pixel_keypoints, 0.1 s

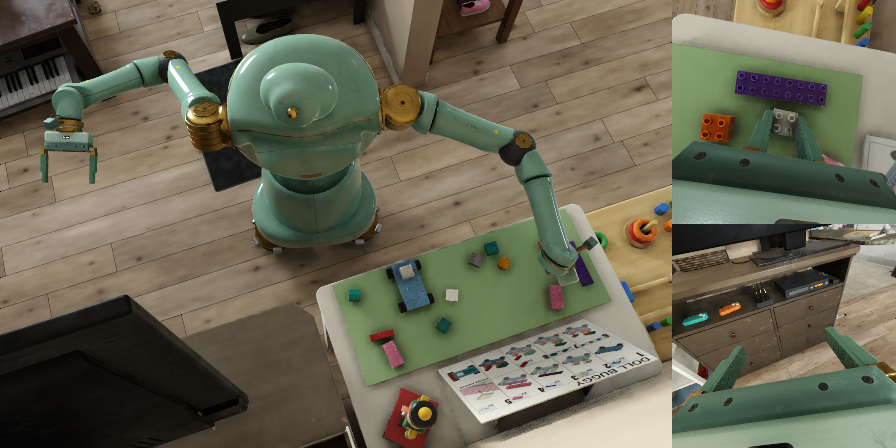R -710 -121 1631, -2 100 1, -100 -2 -9, 110. L 622 122 1661, 43 21 88, 24 91 -34, 31. Base. Camera 1635, -1 -35 -94

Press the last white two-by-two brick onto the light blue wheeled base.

R234364500 L723555500730576501725556499
